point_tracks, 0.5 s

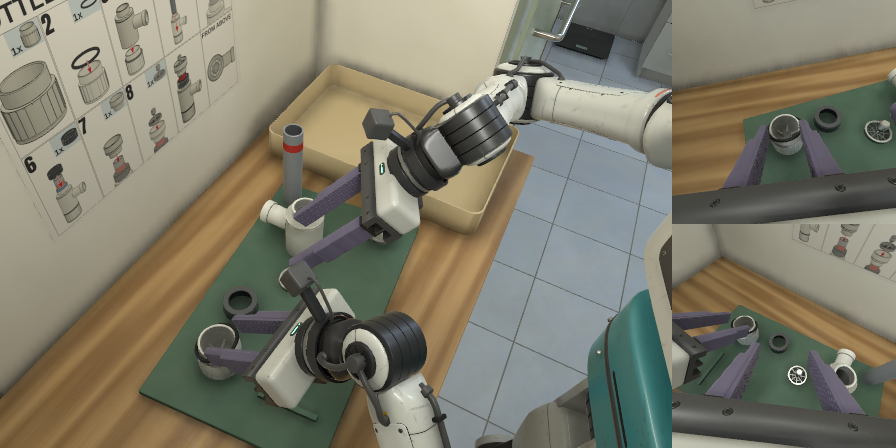R -42 19 704, -73 46 51, 2 -73 68, 70. L -133 146 682, -69 12 72, 51 -62 59, 44. Base. Camera 711, 7 -65 -75
0: (373.7, 192.7, 0.643)
1: (301.0, 264.7, 0.673)
2: (305.0, 212.9, 0.735)
10: (288.9, 342.9, 0.597)
11: (244.8, 320.4, 0.701)
12: (212.8, 358.5, 0.663)
base: (0.000, 0.000, 0.000)

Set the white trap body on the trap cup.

0: (373.7, 192.9, 0.643)
1: (301.1, 264.8, 0.674)
2: (305.0, 213.0, 0.735)
10: (282.6, 342.0, 0.605)
11: (243.0, 316.2, 0.714)
12: (204.6, 361.6, 0.668)
